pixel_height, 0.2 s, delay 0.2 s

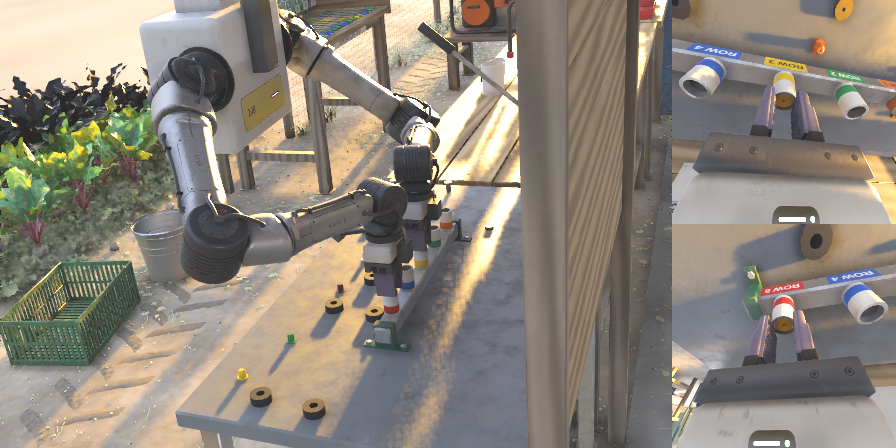R 15 730 1347, 0 100 0, 38 0 93, 24. L 88 730 1522, 0 100 0, 38 0 93, 23. Camera 837, -5 40 91, 99 12 0

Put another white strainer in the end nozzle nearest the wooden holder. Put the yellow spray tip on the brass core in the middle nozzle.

R386284110500500500511 L418238110500500500507
